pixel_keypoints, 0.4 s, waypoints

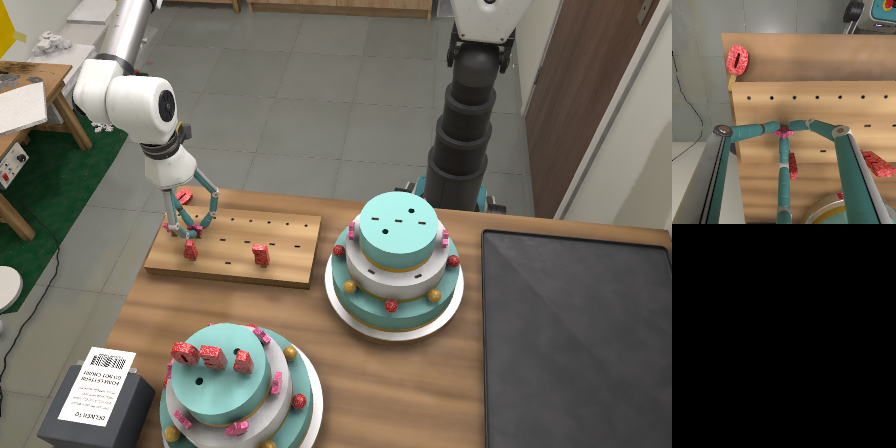R -273 4 970, 4 63 78, 78 47 -41, 16, tips 0 -14 199, 13 7 199, -13 8 199. Base. Camera 1638, -4 -61 -79

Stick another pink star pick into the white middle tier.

R342438500355497498363506502t500505500i493496500m500499500 B500500500
